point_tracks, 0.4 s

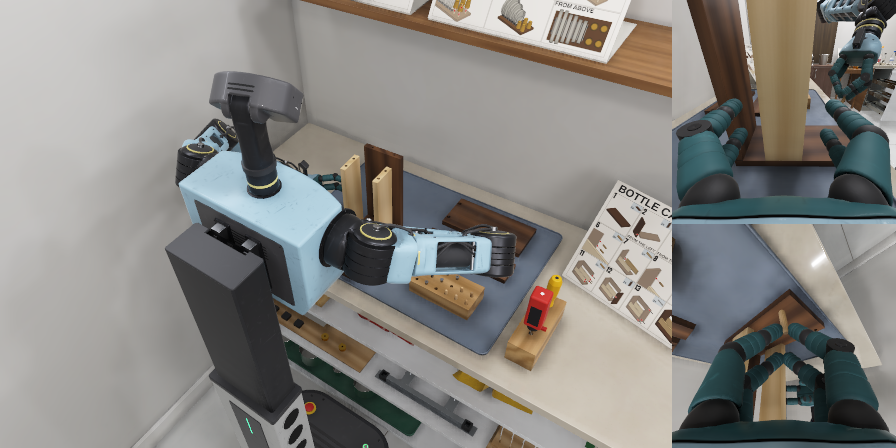R 62 91 1569, -3 27 96, -98 20 -8, 3, tips 18 -8 131, 19 11 132, -19 5 130, -19 -7 130. L 4 -79 1717, 81 35 -46, -57 62 -53, 86, tips 19 51 131, 19 -52 131, -19 -51 131, -19 51 131. Base. Camera 1291, -8 -70 -71
0: (360.9, 246.1, 1.454)
1: (362.0, 255.7, 1.570)
2: (353.6, 257.4, 1.569)
3: (0.018, -0.008, 0.131)
4: (0.019, 0.011, 0.132)
5: (-0.019, 0.005, 0.130)
6: (-0.019, -0.007, 0.130)
10: (304.5, 183.2, 1.773)
11: (326.0, 207.1, 1.689)
12: (346.5, 185.6, 1.746)
13: (0.019, 0.051, 0.131)
14: (0.019, -0.052, 0.131)
15: (-0.019, -0.051, 0.131)
16: (-0.019, 0.051, 0.131)
base: (0.000, 0.000, 0.000)

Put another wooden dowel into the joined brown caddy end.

0: (334.6, 229.5, 1.529)
1: (336.1, 239.6, 1.645)
2: (329.3, 241.1, 1.643)
3: (0.018, 0.000, 0.128)
4: (0.019, -0.003, 0.126)
5: (-0.019, -0.005, 0.126)
6: (-0.019, 0.003, 0.126)
10: (304.2, 183.2, 1.773)
11: (325.7, 207.2, 1.689)
12: (346.3, 185.6, 1.746)
13: (0.019, 0.052, 0.131)
14: (0.019, -0.051, 0.131)
16: (-0.019, 0.052, 0.131)
